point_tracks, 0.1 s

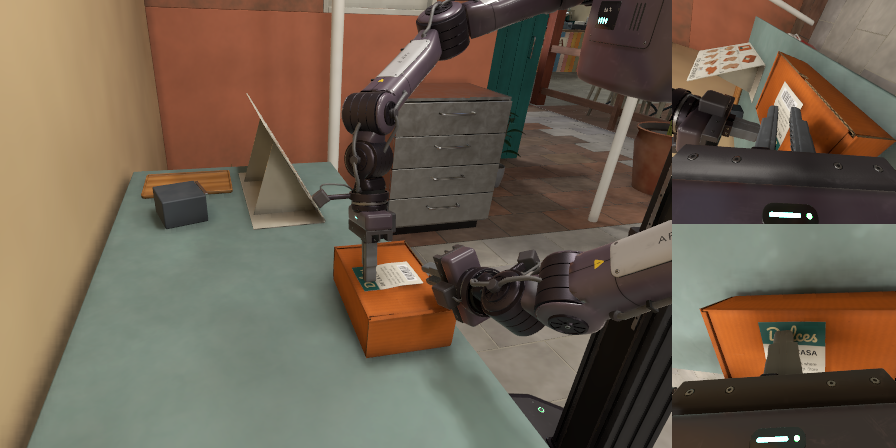R 61 91 810, 2 98 21, -24 -20 95, 0. L 165 86 763, -30 -7 95, 37 91 18, 13. Base. Camera 1314, 4 -89 -45
0: (368.1, 208.1, 0.785)
1: (370.2, 274.8, 0.800)
2: (366.8, 271.4, 0.819)
10: (473.2, 287.4, 0.649)
11: (434.4, 281.5, 0.766)
12: (428.0, 264.4, 0.760)
base: (0.000, 0.000, 0.000)

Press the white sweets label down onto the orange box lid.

0: (367.9, 211.4, 0.789)
1: (370.0, 277.7, 0.804)
2: (366.6, 274.3, 0.823)
10: (492.6, 294.8, 0.614)
11: (448.9, 287.3, 0.731)
12: (442.3, 269.4, 0.725)
